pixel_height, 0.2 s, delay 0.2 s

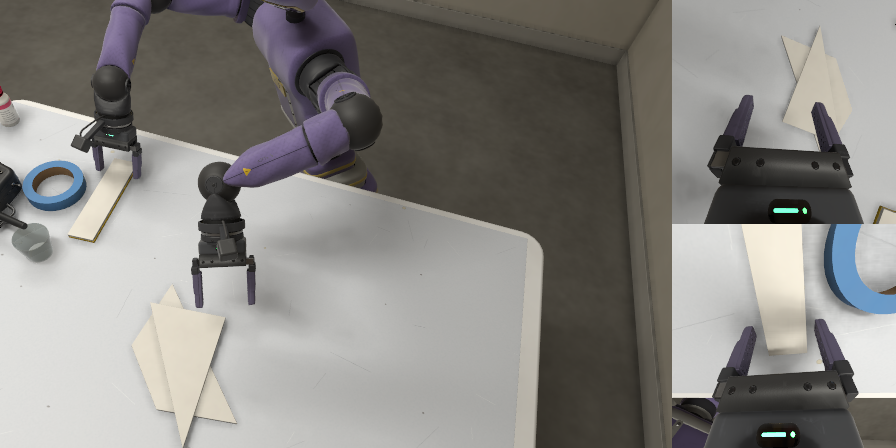R -367 853 731, -7 94 -34, -98 0 20, 68. L -105 756 397, 8 71 -70, -99 0 -11, 68. Camera 873, 7 81 59, 100 -9 0

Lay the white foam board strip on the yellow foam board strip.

R117160039 L224297117
